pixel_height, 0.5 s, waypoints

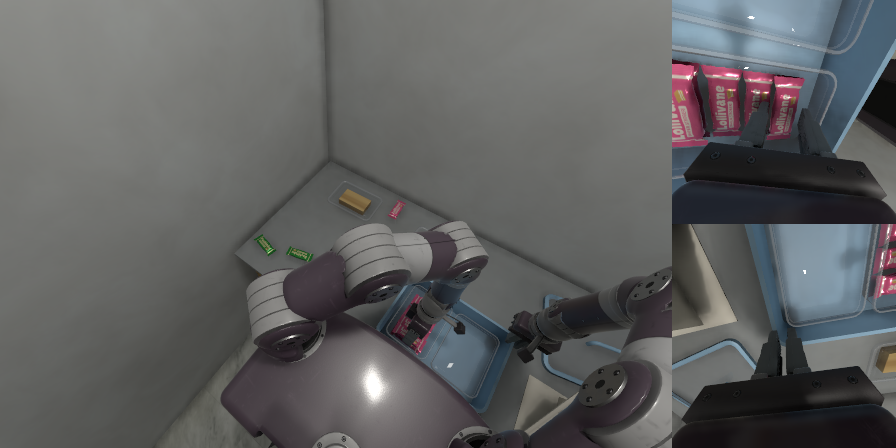R 486 806 160, 0 100 0, -78 0 63, 12. L 229 891 195, -18 96 -23, -60 -29 -74, 42. Base. Camera 938, 0 83 56, 100 0 0

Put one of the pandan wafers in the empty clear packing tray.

R513339131500500500500 L417323104500504499496 B500500500
